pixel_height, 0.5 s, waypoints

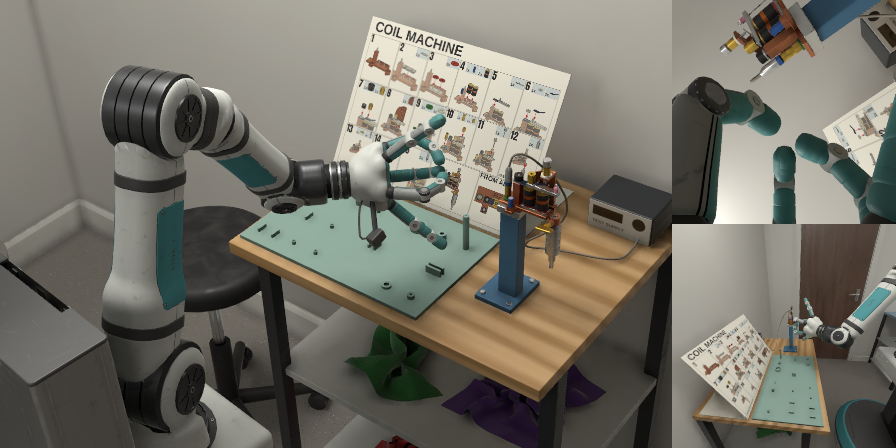R 108 936 1402, 100 0 7, -7 0 100, 19, tips 0 -18 133, 112 -36 130, 10 14 133, -10 14 132, -112 -37 129. Base. Camera 1162, -4 59 81, 100 6 0

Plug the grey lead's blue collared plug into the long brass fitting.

R437169225500495500499t500500500i499500500m500500500r500500500l499501501 B500500500
